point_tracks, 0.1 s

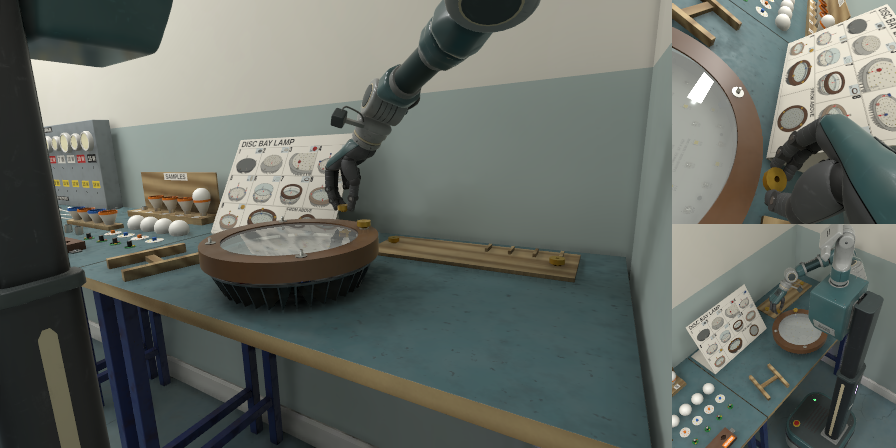R 17 -43 828, 5 98 21, -68 -12 72, 16, tips 15 27 125, 23 60 126, 6 57 125, -10 42 57, -21 41 52. Base. Camera 249, -5 -98 -21
0: (340.3, 144.7, 0.803)
1: (349.0, 203.4, 0.815)
2: (336.9, 202.0, 0.841)
3: (0.015, 0.027, 0.125)
4: (0.023, 0.060, 0.126)
5: (0.006, 0.057, 0.125)
6: (-0.010, 0.042, 0.057)
7: (-0.021, 0.041, 0.052)
base: (0.000, 0.000, 0.000)

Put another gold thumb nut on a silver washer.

0: (310.7, 138.3, 0.798)
1: (317.8, 197.1, 0.817)
2: (309.4, 196.6, 0.829)
3: (0.017, 0.040, 0.122)
4: (0.022, 0.052, 0.123)
5: (0.006, 0.052, 0.123)
6: (-0.011, 0.042, 0.056)
7: (-0.021, 0.042, 0.051)
